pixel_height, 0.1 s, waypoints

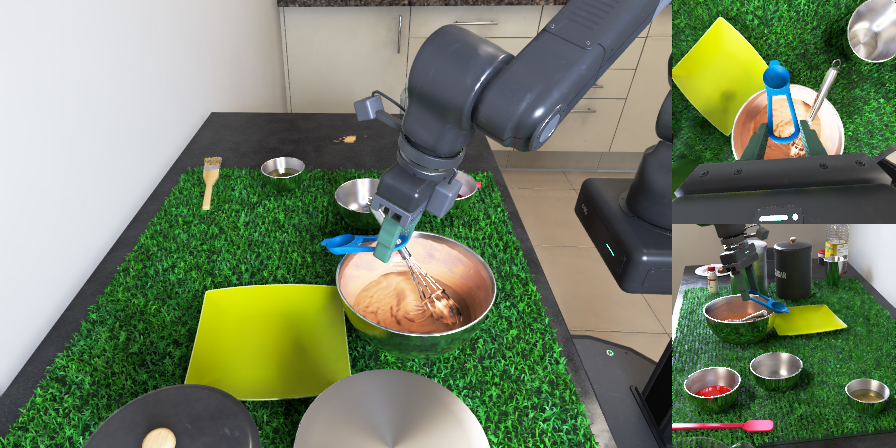R 66 365 490, -21 97 15, 58 0 82, 44. Camera 509, -1 57 82, 100 2 0

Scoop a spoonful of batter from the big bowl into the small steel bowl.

R397236154501498500494
